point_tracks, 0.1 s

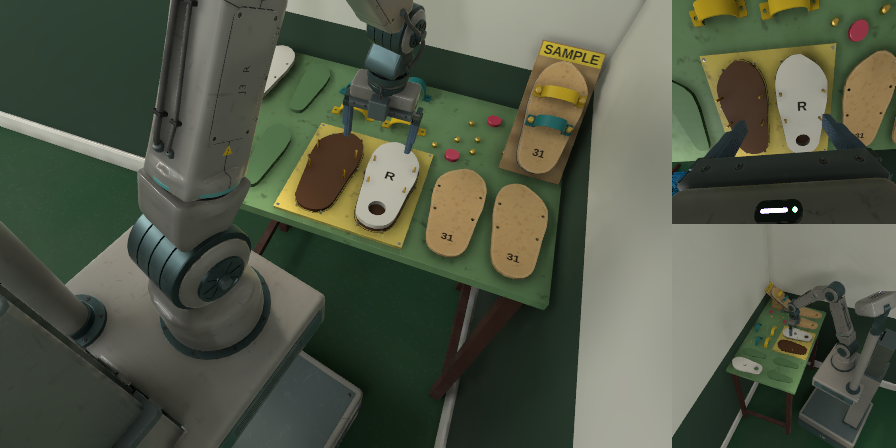R 78 -162 834, -4 58 81, 94 31 -17, 108. Base. Camera 700, 3 -58 -82
0: (385.5, 82.5, 0.737)
1: (344.7, 127.0, 0.845)
2: (410.1, 145.7, 0.823)
base: (0.000, 0.000, 0.000)

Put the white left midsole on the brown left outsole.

0: (363.5, 59.9, 0.754)
1: (326.1, 106.4, 0.862)
2: (389.7, 124.3, 0.841)
